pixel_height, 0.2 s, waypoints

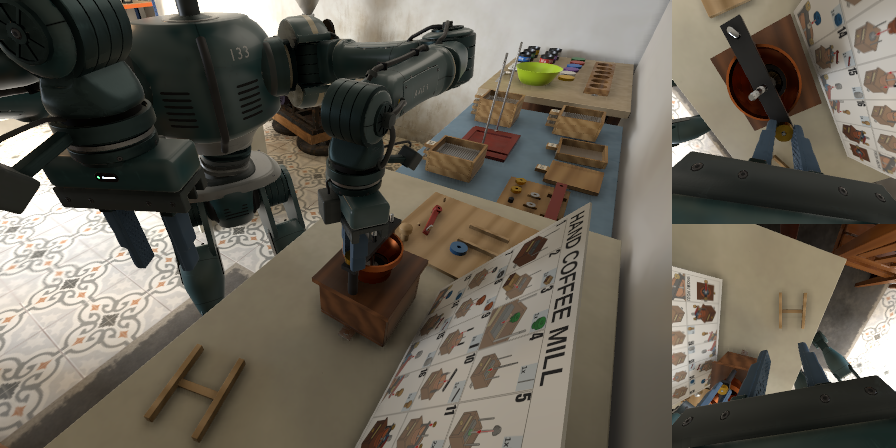R -181 239 256, -1 100 0, -100 -1 9, 40. L 21 337 357, 0 100 1, 30 0 -96, 22. Base. Camera 512, -1 62 79, 100 2 0

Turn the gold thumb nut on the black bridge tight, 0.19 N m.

R164255273 L352255173501530501478
